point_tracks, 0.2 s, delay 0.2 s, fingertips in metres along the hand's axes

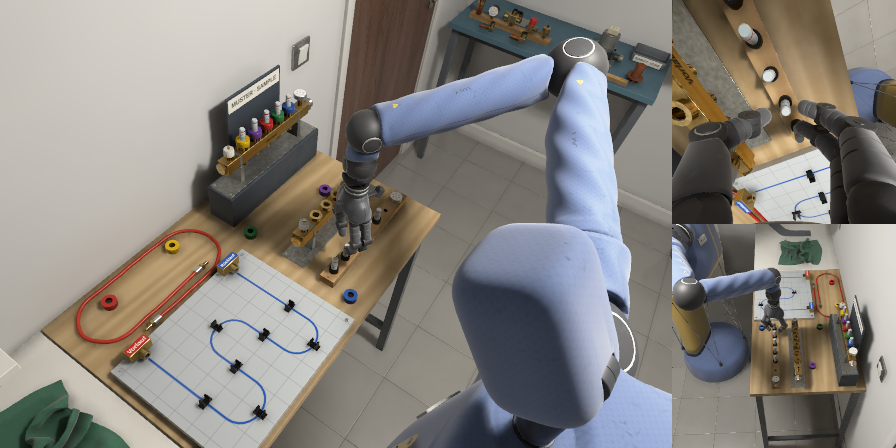R 31 37 1326, -9 66 75, 45 69 -56, 33, tips 0 -28 176, 15 27 178, -15 27 178. Camera 1118, 9 -66 -75
0: (352.0, 205.8, 1.236)
1: (342.2, 230.0, 1.340)
2: (351.7, 244.4, 1.311)
3 thumb: (0.000, -0.028, 0.176)
4 index: (0.015, 0.027, 0.178)
5 middle: (-0.015, 0.027, 0.178)

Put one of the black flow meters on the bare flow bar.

0: (351.1, 212.3, 1.253)
1: (341.4, 235.7, 1.358)
2: (350.7, 250.1, 1.328)
3 thumb: (0.000, -0.029, 0.176)
